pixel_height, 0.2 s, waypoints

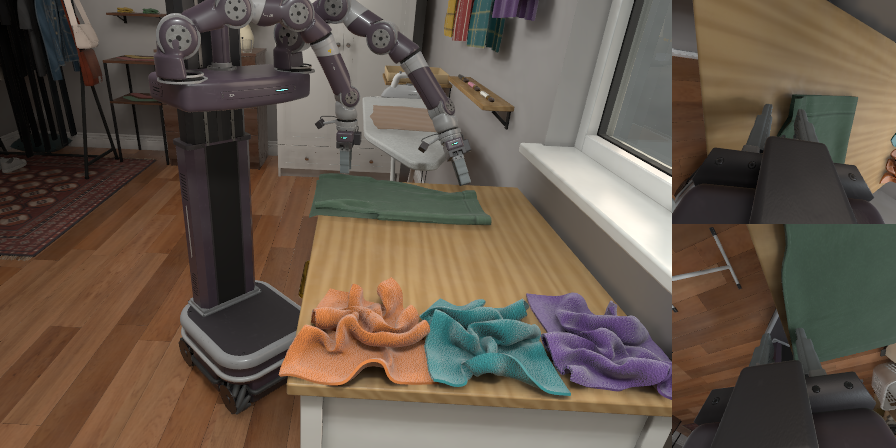R 47 479 1422, 2 100 -1, -16 -1 -99, 34. L 399 473 1315, 32 83 -46, -16 -43 -89, 34. Base. Camera 680, 1 43 90, 100 -3 0

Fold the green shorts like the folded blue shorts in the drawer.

R345164211503500500502 L463175220500500500502 B500500500
